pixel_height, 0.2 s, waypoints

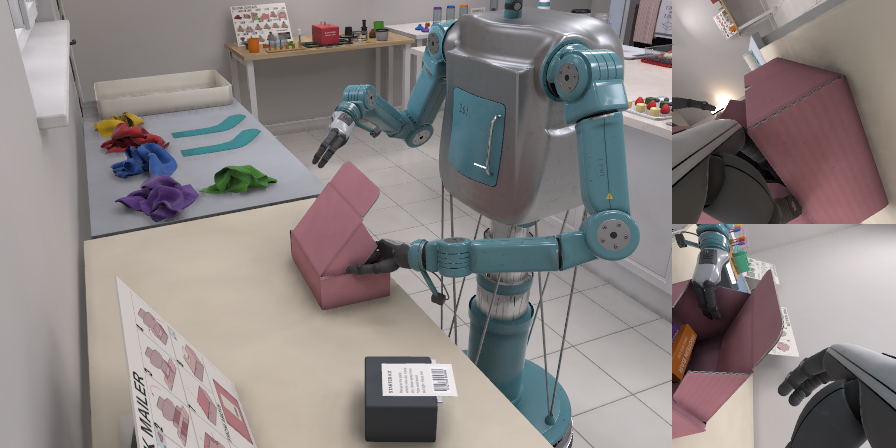R -52 502 1369, -58 75 -32, -1 -39 -92, 65, tips 15 6 124, 21 86 125, 4 86 125. L 12 635 1088, -95 25 -16, 18 4 -98, 0, tips 14 -40 122, 22 -52 124, 5 -53 125. Base. Camera 718, -1 44 90, 100 3 0

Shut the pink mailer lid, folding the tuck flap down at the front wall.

R314155246494511485501t500500500i500500500m500500500 L351268080500499499500t506478490i497516492m499509495 B500500500
